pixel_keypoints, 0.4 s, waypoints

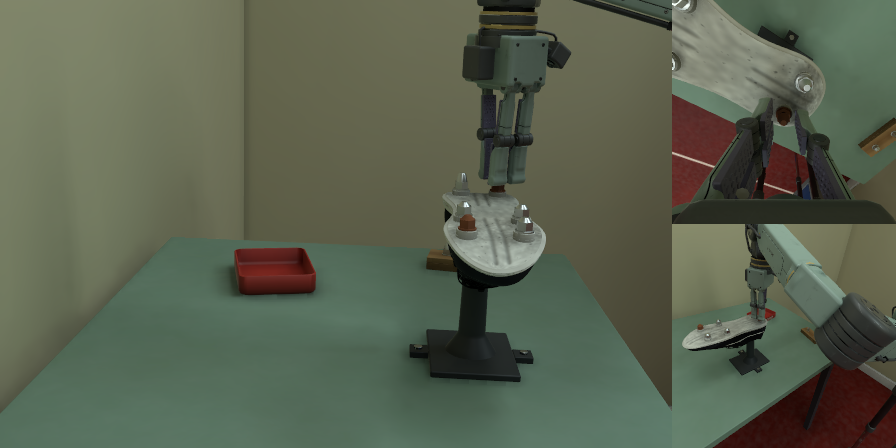R 186 -67 976, -2 97 25, -44 -23 87, 23. Base. Camera 399, 3 -97 -25

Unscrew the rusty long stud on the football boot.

R667264502671427502648417502 B500500500
